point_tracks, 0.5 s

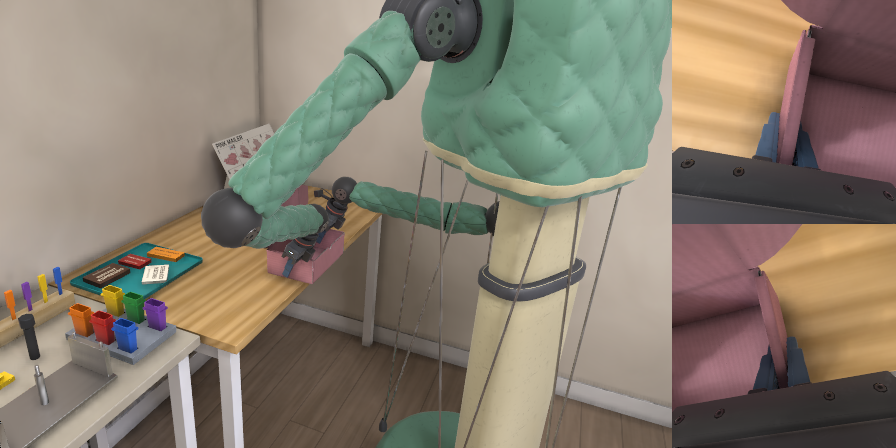R -54 49 1806, -40 76 51, 42 -34 84, 9. L -146 145 1618, -39 76 51, 43 -34 84, 13. Base. Camera 798, 3 -92 -39
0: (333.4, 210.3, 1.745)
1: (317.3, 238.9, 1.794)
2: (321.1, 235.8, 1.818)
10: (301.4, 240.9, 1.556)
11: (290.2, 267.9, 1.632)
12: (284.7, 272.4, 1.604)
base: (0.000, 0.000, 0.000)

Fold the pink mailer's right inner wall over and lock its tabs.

0: (332.7, 215.5, 1.753)
1: (316.0, 244.7, 1.796)
2: (322.0, 240.0, 1.833)
10: (301.2, 242.3, 1.557)
11: (289.6, 268.9, 1.633)
12: (284.1, 273.4, 1.605)
